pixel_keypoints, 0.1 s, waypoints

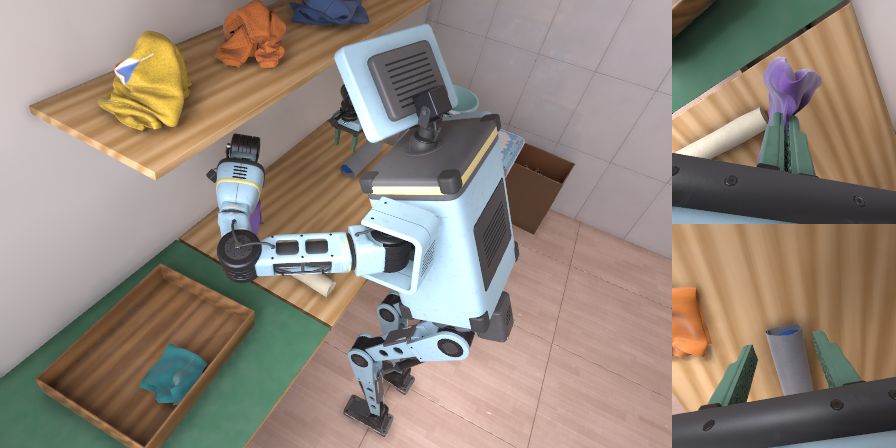R 34 -294 1726, -10 71 69, -85 -42 31, 59. L -276 -57 1334, -21 66 73, -25 -75 61, 3. Base. Camera 1149, 10 -71 -69

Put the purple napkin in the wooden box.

R512340499517387500499376500 L399434483396476482397481487 B500500500
